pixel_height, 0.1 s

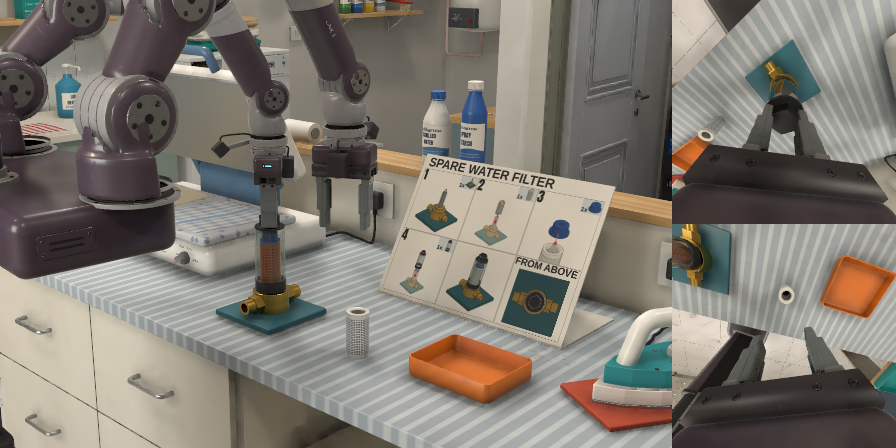R 15 394 1414, 1 100 0, 95 -1 -30, 56. L -121 448 1621, 0 100 0, -2 0 100, 32. Base. Camera 641, 0 27 96, 100 0 0

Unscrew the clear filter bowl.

R344218248 L268217192500445500468 B500500500
